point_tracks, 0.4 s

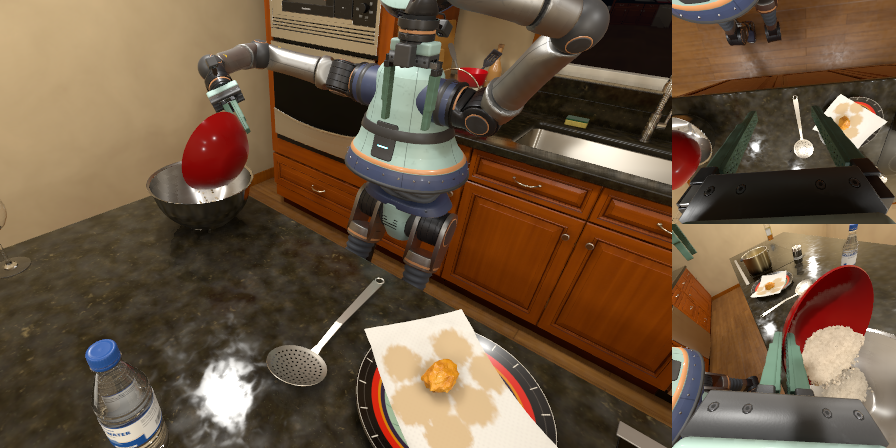R -226 -231 921, 46 80 -37, -88 46 -11, 6. L 134 -207 736, -4 83 55, 75 39 -53, 80. Camera 576, 4 -83 -55
0: (224.5, 94.9, 0.966)
1: (246.8, 126.0, 0.922)
2: (237.2, 130.5, 0.919)
10: (413.5, 49.8, 0.669)
11: (426.8, 123.2, 0.709)
12: (383.0, 110.9, 0.762)

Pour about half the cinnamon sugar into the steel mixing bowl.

0: (226.5, 94.6, 0.964)
1: (247.5, 127.1, 0.921)
2: (239.8, 130.5, 0.919)
10: (413.8, 49.7, 0.669)
11: (427.0, 123.1, 0.709)
12: (383.2, 110.7, 0.762)
